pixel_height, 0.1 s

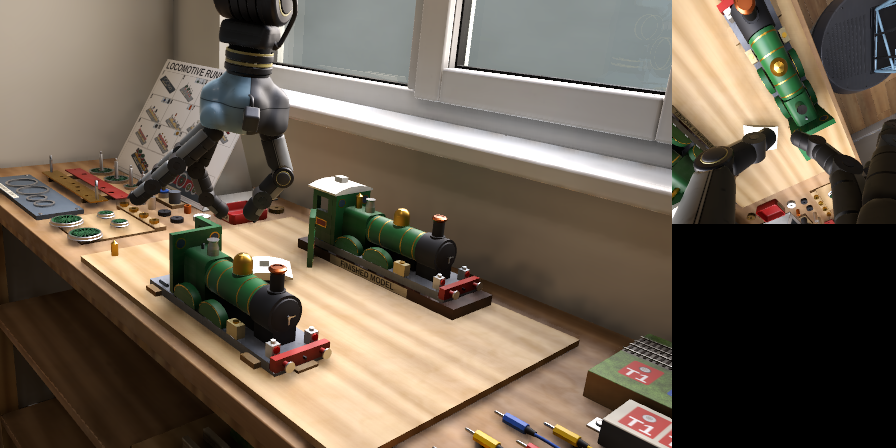R -118 251 847, -7 100 5, -98 -6 -16, 19, tips 0 -23 175, 30 124 158, 0 19 177, -30 121 161. Camera 397, 2 30 95, 100 -7 0

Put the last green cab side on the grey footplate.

R268193148514507502490t500507498i500498502m500492498r500501499
